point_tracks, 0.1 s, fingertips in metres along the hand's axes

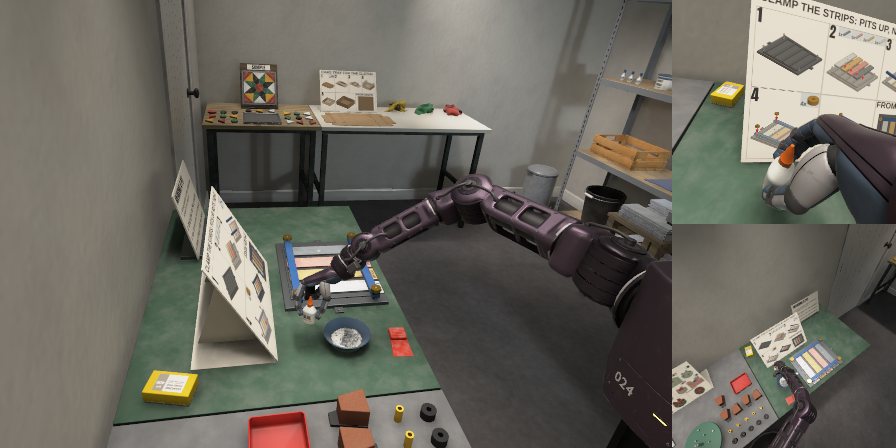R -62 205 1033, -21 98 0, -96 -21 21, 28, tips 12 17 104, 20 56 105, 5 59 105, -9 35 50, -18 34 45. Base. Camera 765, 7 -88 -46
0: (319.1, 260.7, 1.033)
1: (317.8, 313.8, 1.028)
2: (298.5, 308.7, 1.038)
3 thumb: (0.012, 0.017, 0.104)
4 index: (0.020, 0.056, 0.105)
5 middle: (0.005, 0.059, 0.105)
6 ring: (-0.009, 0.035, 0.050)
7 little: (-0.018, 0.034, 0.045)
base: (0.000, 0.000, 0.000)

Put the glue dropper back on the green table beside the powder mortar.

0: (314.1, 267.7, 1.032)
1: (309.6, 319.7, 1.032)
2: (296.5, 316.0, 1.039)
3 thumb: (0.012, 0.024, 0.103)
4 index: (0.019, 0.054, 0.105)
5 middle: (0.005, 0.054, 0.104)
7 little: (-0.017, 0.034, 0.045)
